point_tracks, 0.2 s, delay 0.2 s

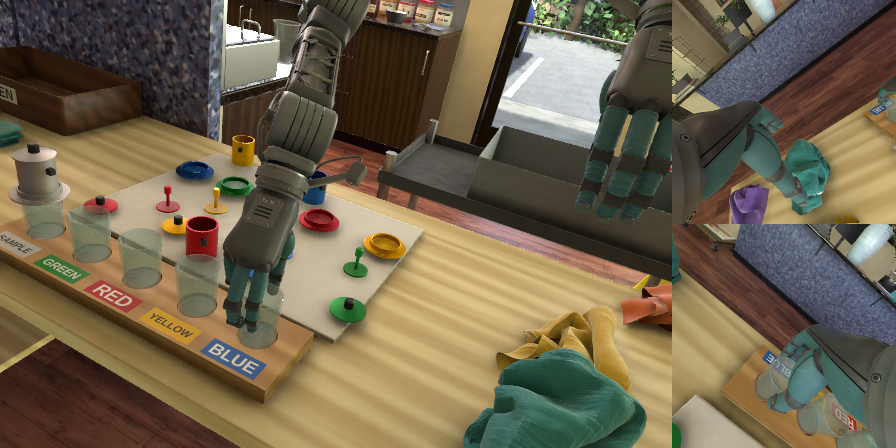R -94 98 604, -16 86 49, -32 42 -85, 59, tips 15 9 125, 24 83 126, 6 83 126, -10 43 56. L 241 -41 452, -15 86 49, 44 -38 81, 96, tips 15 12 123, 21 -106 124, 4 -106 125, -13 -107 122. Camera 471, 15 -86 -49
0: (268.3, 218.3, 0.545)
1: (273.0, 284.9, 0.637)
2: (243.9, 320.6, 0.570)
3: (0.015, 0.009, 0.125)
4: (0.024, 0.083, 0.126)
5: (0.006, 0.083, 0.126)
6: (-0.010, 0.043, 0.056)
10: (655.3, 45.1, 0.394)
11: (594.6, 161.7, 0.499)
12: (593.4, 200.6, 0.405)
13: (0.015, 0.012, 0.123)
14: (0.021, -0.106, 0.124)
15: (0.004, -0.106, 0.125)
16: (-0.013, -0.107, 0.122)

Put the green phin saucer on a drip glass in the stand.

0: (268.7, 214.5, 0.543)
1: (275.3, 279.4, 0.640)
2: (241.7, 320.4, 0.563)
3: (0.015, 0.004, 0.125)
4: (0.024, 0.090, 0.126)
5: (0.006, 0.090, 0.126)
6: (-0.010, 0.040, 0.065)
10: (655.4, 44.7, 0.393)
11: (594.6, 161.3, 0.499)
12: (593.5, 200.3, 0.405)
